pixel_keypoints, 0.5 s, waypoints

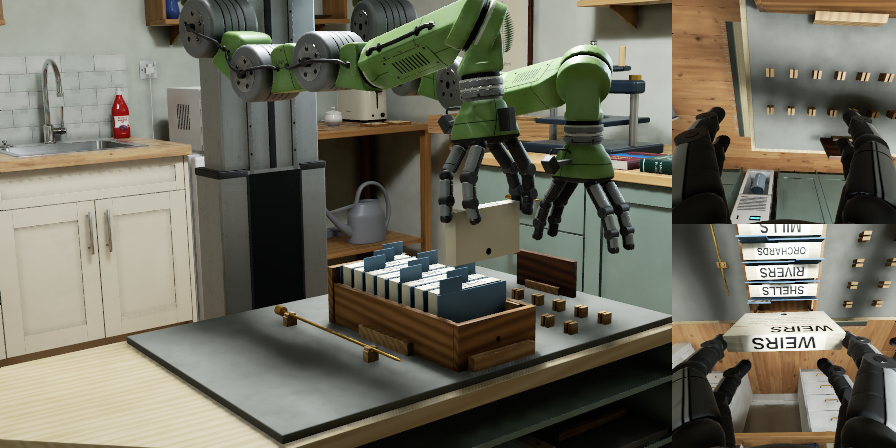R 217 -23 1232, 10 99 8, 82 -13 56, 120, tips 18 -68 146, 18 68 146, -18 49 149, -18 -50 150. L 389 20 1405, 3 98 18, -58 -13 80, 126, tips 18 74 147, 18 -74 146, -18 -74 146, -18 74 146. Base. Camera 446, -3 -98 -19

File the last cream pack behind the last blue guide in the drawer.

R646419509623556512686536505t500512502i500481503r500500500 L744404500707507500781526500t500500500i500500500m500500500r500500500 B500500500
